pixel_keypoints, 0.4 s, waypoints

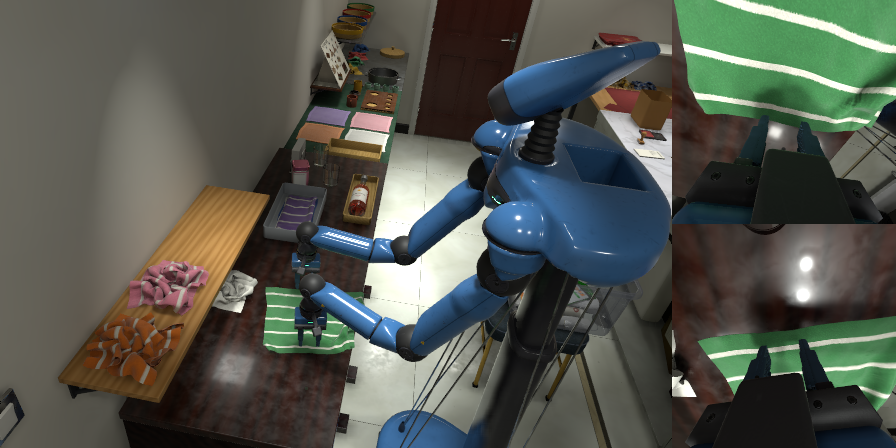R -109 211 1785, -7 82 57, 100 3 8, 42. L -83 361 1574, -7 82 57, 100 3 8, 42. Base. Camera 1247, 7 -82 -57

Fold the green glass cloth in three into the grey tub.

R469558512459598511477597511 L472642512480681512460682512 B500500500
